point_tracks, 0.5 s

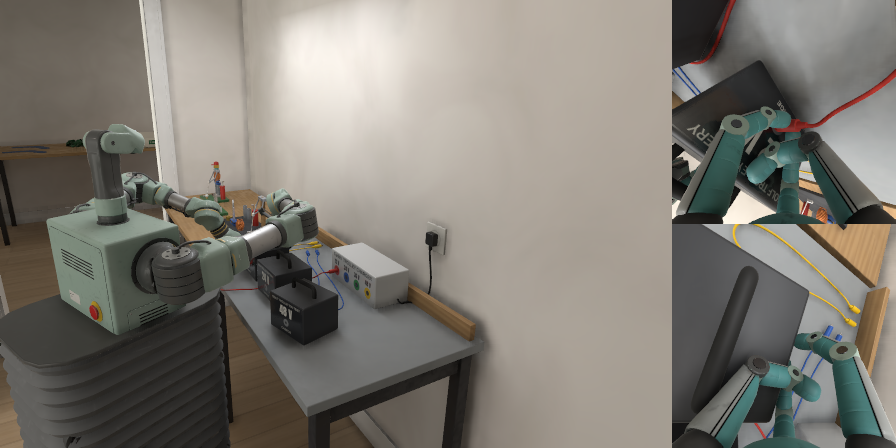R -204 72 1651, -9 60 80, 92 -25 29, 31, tips 0 28 102, 18 10 146, -18 11 146. L -325 142 1606, 43 75 50, -76 60 -25, 18, tips 0 -26 97, 11 6 139, -12 5 139. Base. Camera 685, 1 -95 -31
0: (279.3, 223.0, 1.555)
1: (272.9, 244.2, 1.644)
2: (286.2, 240.6, 1.658)
3: (0.000, 0.028, 0.102)
4: (0.018, 0.010, 0.146)
5: (-0.018, 0.011, 0.146)
10: (225.6, 238.0, 1.546)
11: (239.7, 265.9, 1.601)
12: (248.4, 259.2, 1.611)
13: (0.000, -0.026, 0.097)
14: (0.011, 0.006, 0.139)
15: (-0.012, 0.005, 0.139)
base: (0.000, 0.000, 0.000)

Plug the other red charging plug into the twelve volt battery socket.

0: (281.8, 222.7, 1.561)
1: (275.6, 243.8, 1.649)
2: (287.7, 240.6, 1.663)
4: (0.017, 0.005, 0.145)
5: (-0.017, 0.001, 0.144)
10: (222.1, 238.8, 1.540)
11: (236.2, 267.0, 1.596)
12: (245.7, 259.6, 1.606)
13: (0.000, -0.028, 0.101)
14: (-0.015, 0.002, 0.125)
15: (0.014, 0.002, 0.125)
